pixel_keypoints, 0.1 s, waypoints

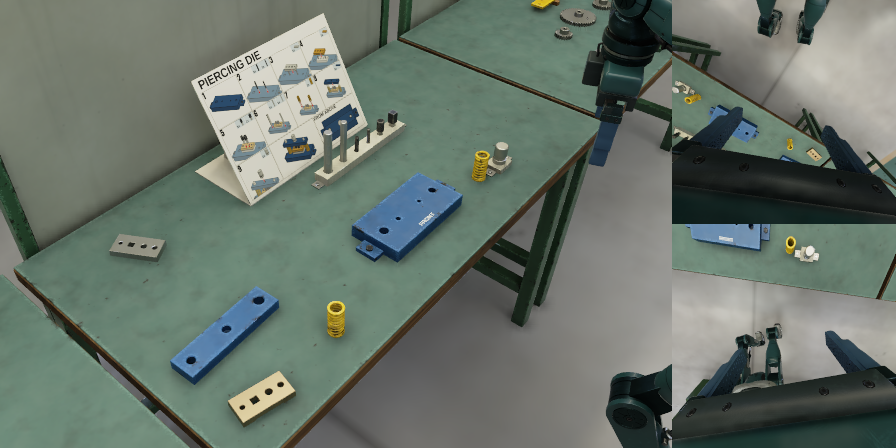R 503 -322 1231, 0 73 68, 34 -64 69, 110. L 375 -129 958, 0 73 68, -34 64 -69, 110. Base. Camera 1834, 0 -73 -68

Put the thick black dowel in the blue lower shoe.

R793143500 L770290507757444505751361507
